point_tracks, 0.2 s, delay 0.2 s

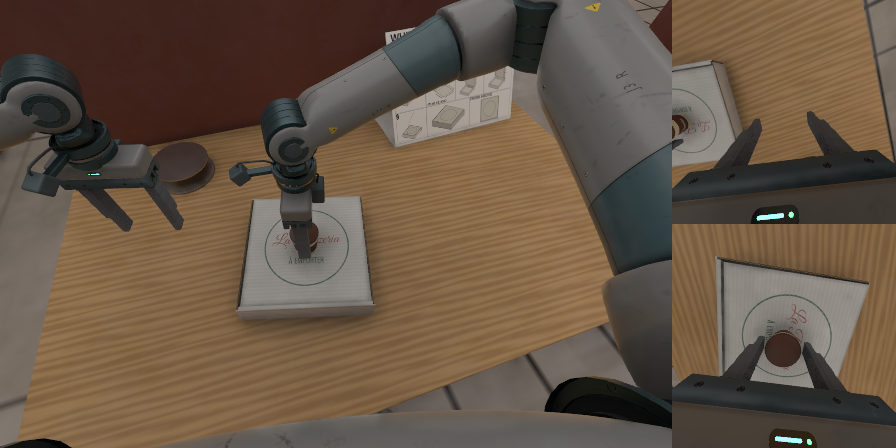R -64 25 632, 0 58 81, -4 -81 58, 71. L -345 -3 574, 0 58 82, -100 3 -3, 85. Base. Head -6 54. Camera 628, 0 -58 -82
0: (298.0, 197.2, 0.535)
1: (303.5, 254.4, 0.606)
2: (304.1, 217.3, 0.659)
10: (112.6, 176.2, 0.476)
11: (121.9, 222.1, 0.573)
12: (178.8, 220.3, 0.575)
base: (0.000, 0.000, 0.000)
head: (-0.098, 0.951)

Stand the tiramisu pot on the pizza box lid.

0: (315.1, 173.4, 0.470)
1: (319.0, 240.5, 0.541)
2: (318.3, 200.7, 0.594)
10: (112.5, 176.3, 0.476)
11: (121.7, 222.2, 0.572)
12: (178.7, 220.4, 0.575)
